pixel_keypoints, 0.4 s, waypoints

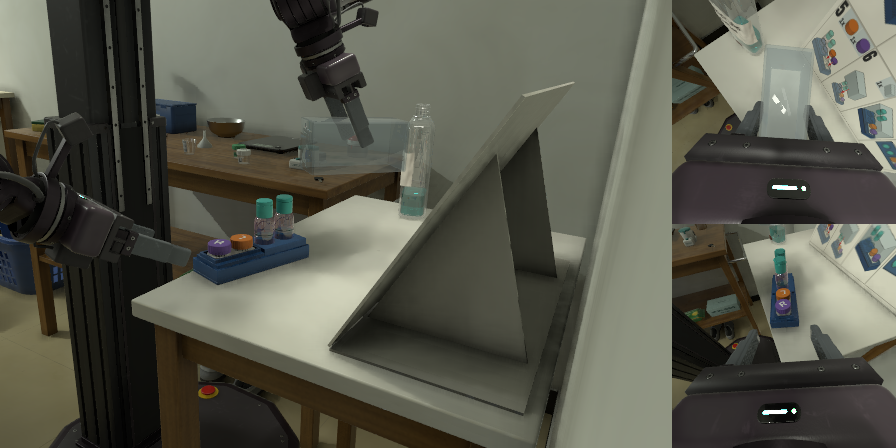R -209 25 623, 59 28 76, 72 26 -65, 74. L 29 -137 800, 37 81 45, 39 30 -87, 57. Base. Camera 289, 5 -95 -31

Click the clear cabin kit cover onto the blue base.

R224485500 L415251371463380411435368391 B500500500
